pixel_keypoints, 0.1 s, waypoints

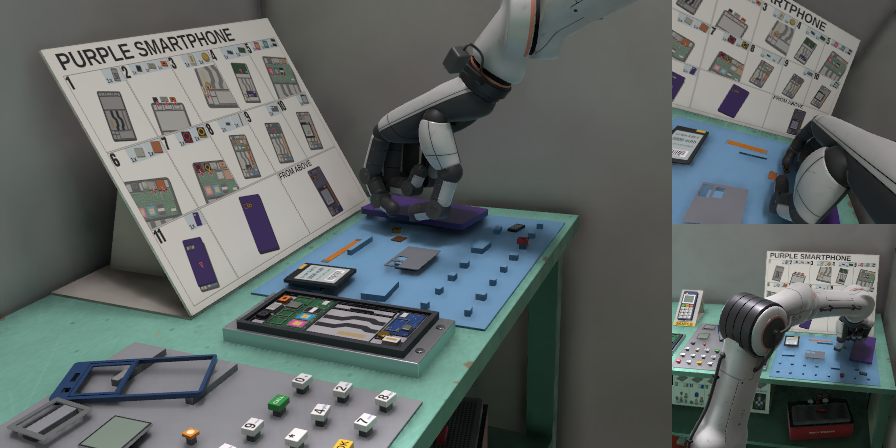R 88 -5 1037, -9 98 18, -71 -20 68, 6, tips 25 47 155, 25 86 157, 9 62 106, -14 57 94, -30 55 85. Base. Camera 1098, -5 -95 -30

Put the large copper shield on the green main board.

R575362498571503499558498496t500500500i500500500m500500500r499500500l500500500 B500500500
